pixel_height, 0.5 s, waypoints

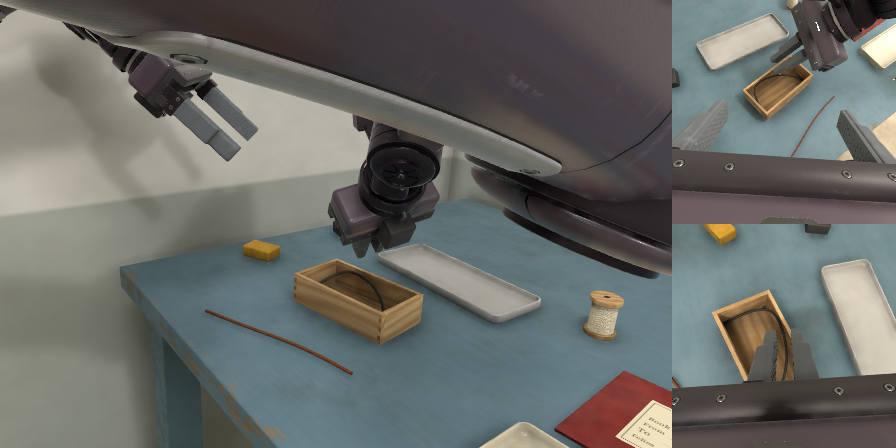R 53 252 657, -8 74 66, 91 -22 36, 14. L -109 124 651, 75 67 -2, -3 0 -100, 110. Camera 345, 2 33 94, 100 -5 0

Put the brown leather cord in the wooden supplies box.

R370240099496504504500 L236136221500500500500
